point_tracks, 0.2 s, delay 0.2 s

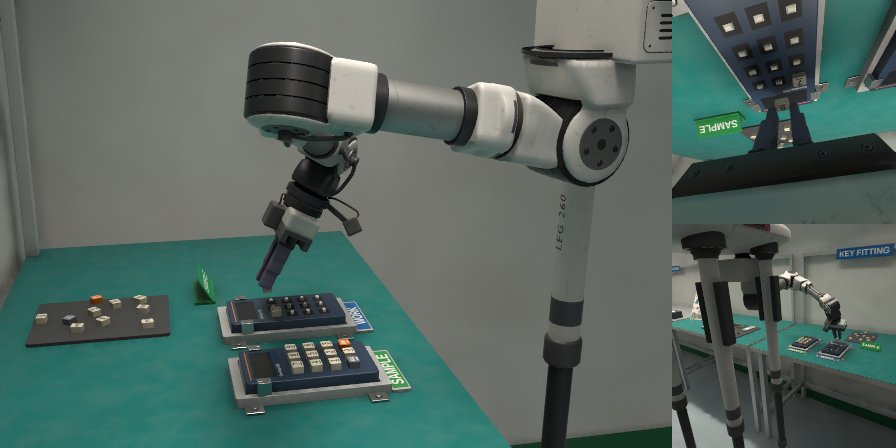R -108 83 1292, -45 88 15, 21 27 -94, 17. Base. Camera 508, 0 -96 -27
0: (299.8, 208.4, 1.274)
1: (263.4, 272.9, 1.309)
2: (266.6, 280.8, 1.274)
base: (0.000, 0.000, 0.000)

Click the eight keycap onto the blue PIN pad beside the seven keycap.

0: (305.2, 218.3, 1.280)
1: (269.8, 284.2, 1.307)
2: (271.7, 288.7, 1.288)
